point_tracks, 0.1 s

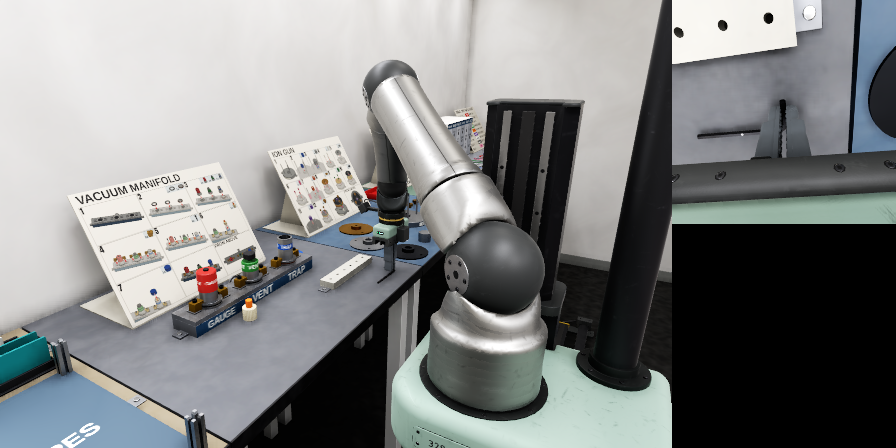R 142 109 1197, 1 95 31, 57 -26 78, 4. Base. Camera 494, -1 -95 -31
0: (390.3, 221.1, 1.159)
1: (386.7, 265.8, 1.187)
2: (391.1, 262.8, 1.206)
base: (0.000, 0.000, 0.000)

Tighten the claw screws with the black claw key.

0: (387.7, 212.9, 1.152)
1: (385.1, 258.0, 1.181)
2: (389.2, 255.6, 1.196)
